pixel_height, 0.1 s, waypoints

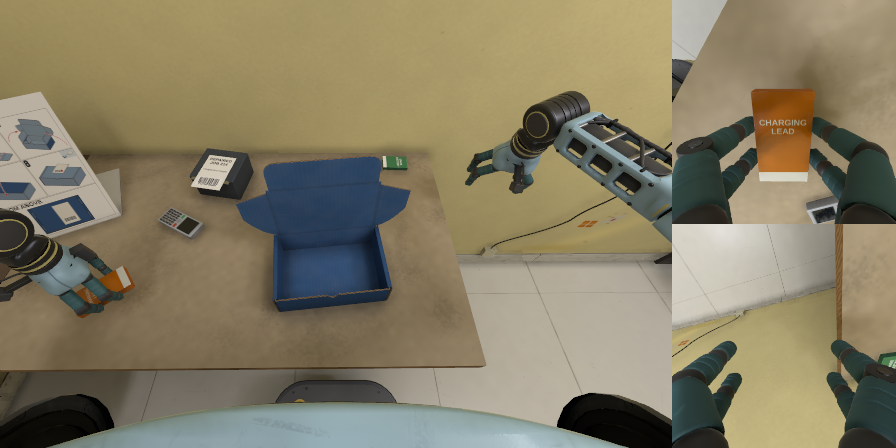R 381 499 468, 7 96 27, -97 0 25, 91, tips 19 -54 131, 19 54 131, -19 54 131, -19 -53 131. L -468 537 204, 0 100 1, -64 0 77, 47, tips 19 31 130, 19 -33 131, -19 -32 131, -19 31 131. Base. Head 0 56. Camera 601, 0 83 56, 100 0 0

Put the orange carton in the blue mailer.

R493178102500500500499t500499500m500500500r500500500 L098286076499500499485t500486497i500523494m500525493r500476493 B500500500
